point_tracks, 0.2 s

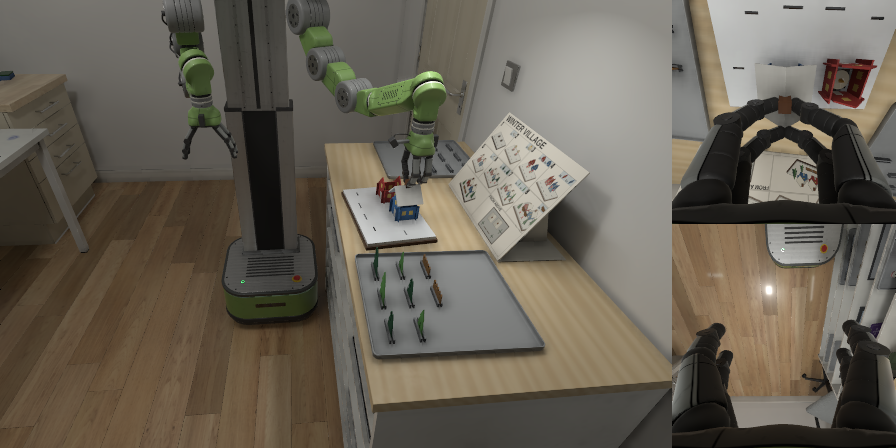R -392 -224 1217, -3 82 57, 99 -4 11, 126, tips 18 -74 147, 18 74 147, -18 74 147, -18 -74 147. L 224 -125 1118, -3 82 57, -21 -56 80, 8, tips 19 13 146, 18 -11 146, -18 -4 144, -18 7 144. Base. Camera 1524, 3 -82 -57
0: (203.3, 113.7, 1.149)
1: (185.4, 151.9, 1.210)
2: (233.5, 150.9, 1.225)
3: (0.018, -0.074, 0.147)
4: (0.018, 0.074, 0.147)
5: (-0.018, 0.074, 0.147)
6: (-0.018, -0.074, 0.147)
10: (419.4, 140.1, 1.050)
11: (411.2, 177.2, 1.129)
12: (414.8, 181.8, 1.107)
13: (0.019, 0.013, 0.146)
14: (0.018, -0.011, 0.146)
15: (-0.018, -0.004, 0.144)
16: (-0.018, 0.007, 0.144)
base: (0.000, 0.000, 0.000)

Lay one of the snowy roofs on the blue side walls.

0: (203.3, 113.6, 1.149)
1: (185.4, 151.8, 1.210)
2: (233.5, 150.9, 1.225)
10: (419.4, 140.8, 1.051)
11: (411.9, 178.7, 1.127)
12: (414.5, 182.0, 1.111)
13: (0.019, -0.005, 0.138)
14: (0.018, 0.014, 0.133)
15: (-0.018, 0.014, 0.134)
16: (-0.018, -0.010, 0.135)
